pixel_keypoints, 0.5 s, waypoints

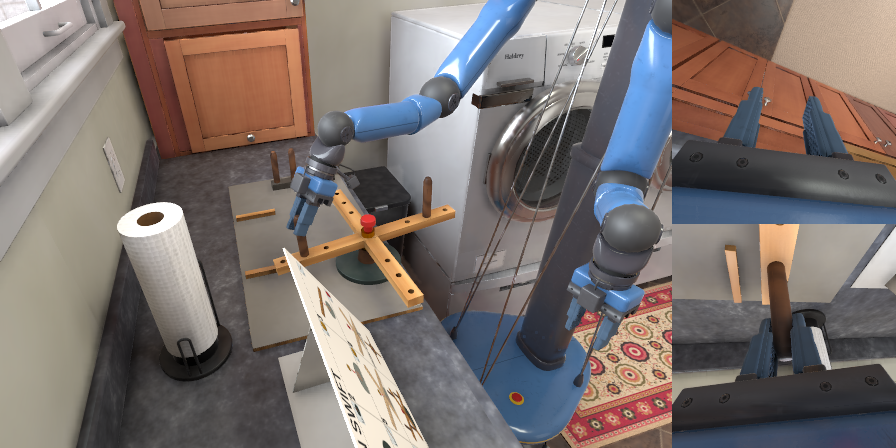R -84 7 911, -37 90 23, 58 42 -70, 20. L 458 196 764, 2 85 53, 49 45 -75, 45. Base. Camera 683, -4 -82 -56

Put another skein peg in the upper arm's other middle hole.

R490417499462488485468494500 L769583499764677499731643499 B501500500
